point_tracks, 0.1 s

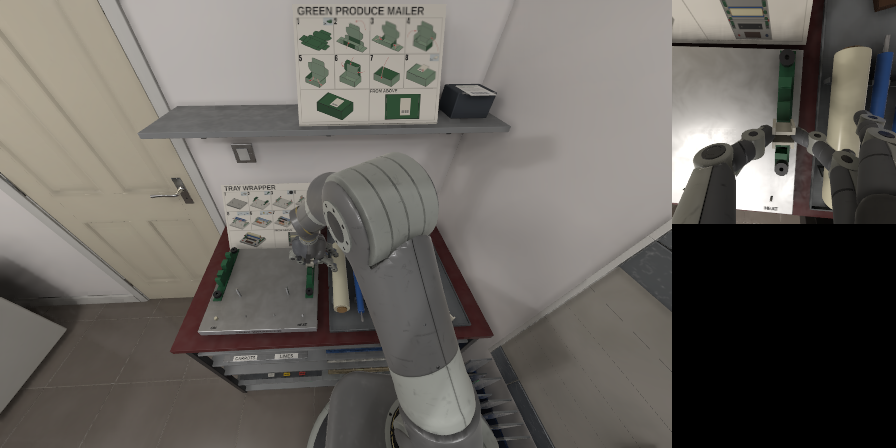R -98 140 853, -7 56 83, 100 2 7, 22, tips 0 -25 176, 30 99 175, 0 20 178, -30 94 176. Base. Camera 816, 0 -72 -69
0: (308.2, 244.8, 0.753)
1: (303.6, 259.7, 0.851)
2: (314.7, 259.9, 0.854)
3: (0.000, -0.025, 0.176)
4: (0.030, 0.099, 0.175)
5: (0.000, 0.020, 0.178)
6: (-0.030, 0.094, 0.176)
base: (0.000, 0.000, 0.000)

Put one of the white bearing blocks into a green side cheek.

0: (308.3, 245.0, 0.756)
1: (305.6, 259.9, 0.854)
2: (312.7, 259.9, 0.856)
3: (0.000, -0.012, 0.171)
5: (0.000, 0.000, 0.170)
